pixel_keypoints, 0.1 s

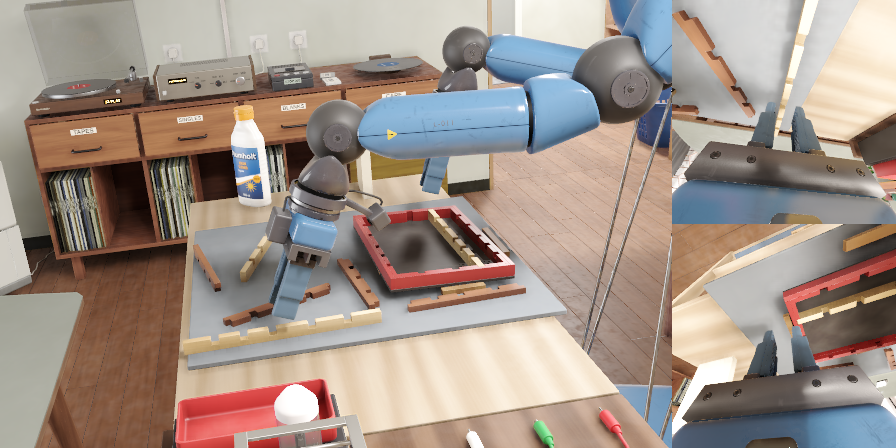R 159 -69 1311, -21 92 32, 0 33 -94, 24. L -65 97 974, -31 91 28, 19 35 -92, 25. Base. Camera 499, -8 -93 -37

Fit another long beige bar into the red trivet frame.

R612334500 L476487501 B500500500
